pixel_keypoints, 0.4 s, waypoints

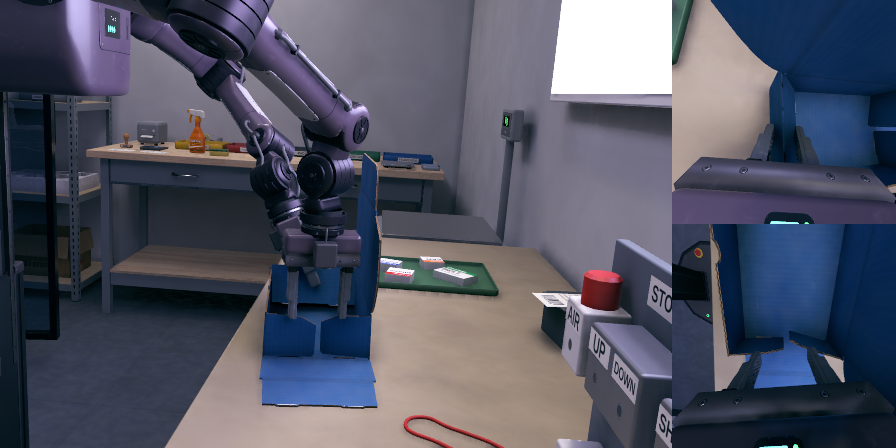R -28 130 1006, -6 98 20, 98 3 20, 65. L -40 105 1243, 39 92 -5, -4 -4 -100, 29. Base. Camera 408, 6 -98 -20

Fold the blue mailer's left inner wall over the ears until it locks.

R484518499454633500506632498 L450513487481598516481591500 B500500500
